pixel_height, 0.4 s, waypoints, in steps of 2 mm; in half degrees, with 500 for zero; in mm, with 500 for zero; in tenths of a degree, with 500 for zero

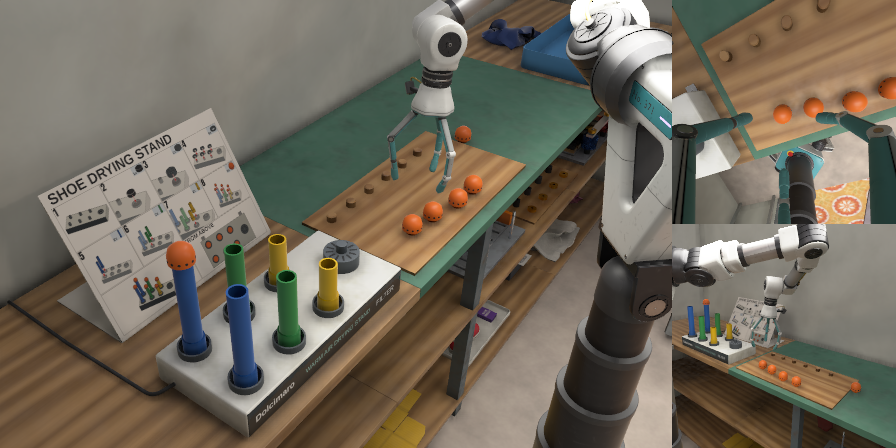R 190 773 1246, -6 99 -11, 100 6 1, 101, tips 0 -57 200, 49 29 199, -49 29 199. Base. Camera 1742, 1 58 81, 100 -1 0

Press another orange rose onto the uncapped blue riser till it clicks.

R434190453512494494501t500500500i500500500m500500500 B500500500
